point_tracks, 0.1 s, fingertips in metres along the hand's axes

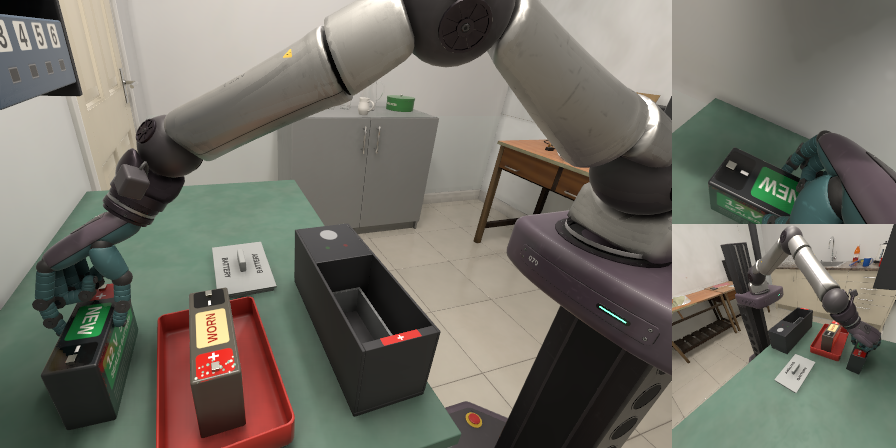R -302 119 422, 4 98 18, -95 9 -30, 28, tips 15 17 124, 15 76 125, 6 44 71, -10 40 63, -21 39 56. Base. Camera 410, 6 -89 -46
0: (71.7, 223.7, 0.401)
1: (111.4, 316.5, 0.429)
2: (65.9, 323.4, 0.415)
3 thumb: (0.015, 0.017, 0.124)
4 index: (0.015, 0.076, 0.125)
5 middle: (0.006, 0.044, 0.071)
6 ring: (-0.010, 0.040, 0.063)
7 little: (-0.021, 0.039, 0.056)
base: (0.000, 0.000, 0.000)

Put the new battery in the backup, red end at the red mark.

0: (70.4, 199.7, 0.388)
1: (104.0, 298.0, 0.414)
2: (71.8, 302.4, 0.404)
3 thumb: (0.020, 0.061, 0.108)
4 index: (0.022, 0.031, 0.106)
5 middle: (0.006, 0.044, 0.068)
6 ring: (-0.010, 0.040, 0.061)
7 little: (-0.020, 0.040, 0.055)
